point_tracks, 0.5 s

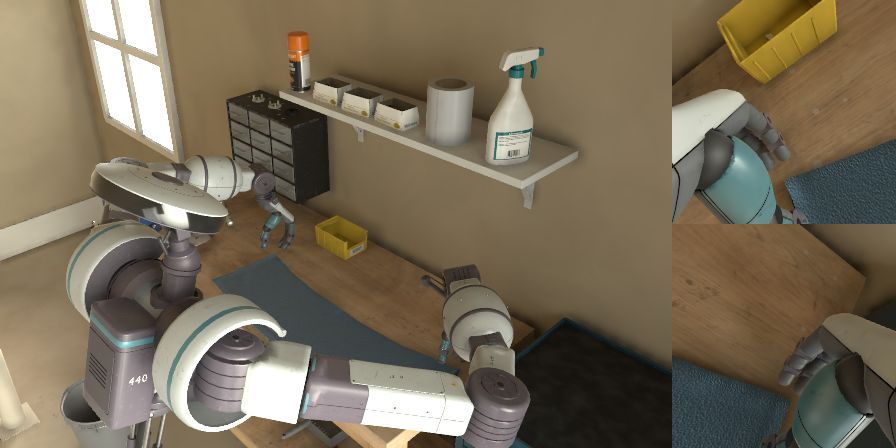R 306 346 1756, -28 94 21, 66 3 75, 59, tips 21 18 153, 30 98 155, 6 98 154. L -211 69 2264, -27 93 26, -71 -1 -70, 60, tips 22 -18 153, 30 -98 154, 6 -98 155. Camera 1255, -3 -86 -50
0: (464.9, 312.4, 1.731)
1: (442.5, 355.5, 1.726)
2: (458.4, 351.9, 1.786)
3: (0.021, 0.018, 0.153)
4: (0.030, 0.098, 0.155)
5: (0.006, 0.098, 0.154)
10: (282.1, 210.3, 2.233)
11: (264.1, 243.2, 2.236)
12: (282.3, 243.0, 2.292)
13: (0.022, -0.018, 0.153)
14: (0.030, -0.098, 0.154)
15: (0.006, -0.098, 0.155)

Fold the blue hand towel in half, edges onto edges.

0: (440.3, 311.5, 1.691)
1: (426.8, 358.4, 1.705)
2: (441.1, 344.0, 1.772)
3: (0.021, 0.016, 0.153)
4: (0.030, 0.101, 0.155)
5: (0.006, 0.101, 0.154)
10: (283.9, 203.6, 2.162)
11: (265.3, 236.6, 2.185)
12: (288.7, 236.3, 2.228)
13: (0.022, -0.015, 0.153)
14: (0.030, -0.101, 0.154)
15: (0.006, -0.101, 0.155)
